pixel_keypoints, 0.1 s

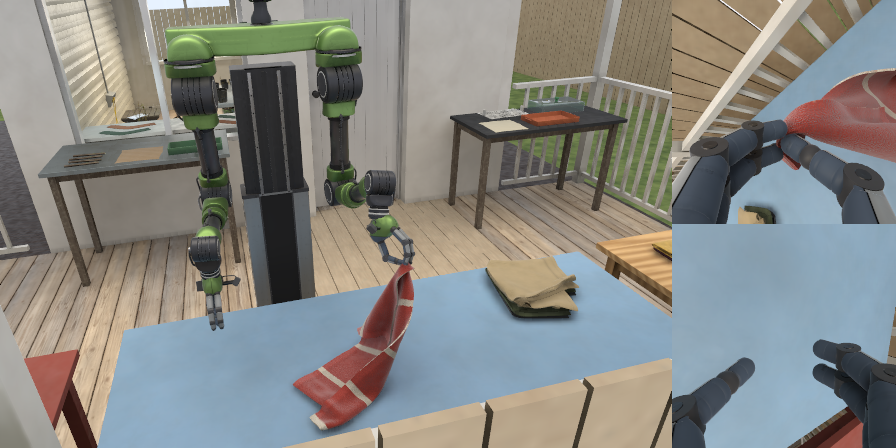R -355 296 1455, 15 99 -4, 19 -6 -98, 50, tips 0 -34 146, 12 33 147, -12 32 147. L 192 105 1349, 50 81 -31, -64 59 50, 0, tips 0 6 142, 12 -6 144, -12 -6 145. Base. Camera 1857, -4 -89 -45

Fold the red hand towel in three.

R376586500382643503381648497t500500500i500500500m500500500 L553504513571560518579552516t500483490i500513493m500514493 B500500500
